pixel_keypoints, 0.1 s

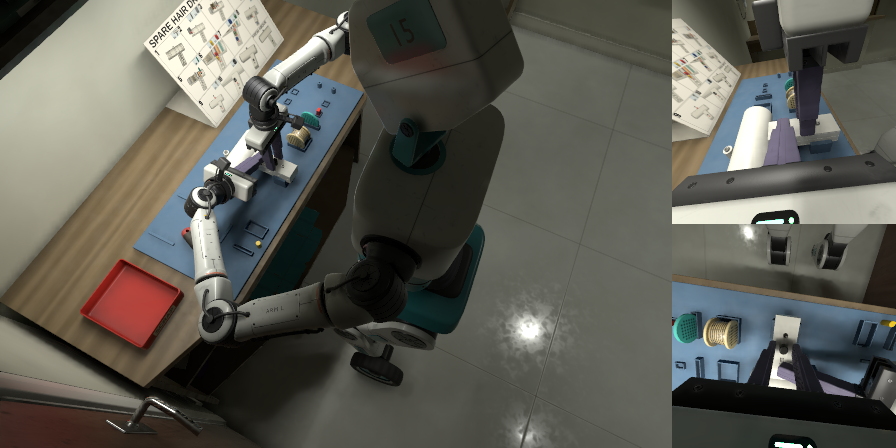R -168 -173 1205, 0 44 90, -45 80 -39, 30. L -206 -182 1209, 41 -52 75, 89 41 -20, 0. Base. Camera 1091, 0 -44 -90

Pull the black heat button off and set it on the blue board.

R432363500440400495436408505 L399429502428404501420397503 B500500500
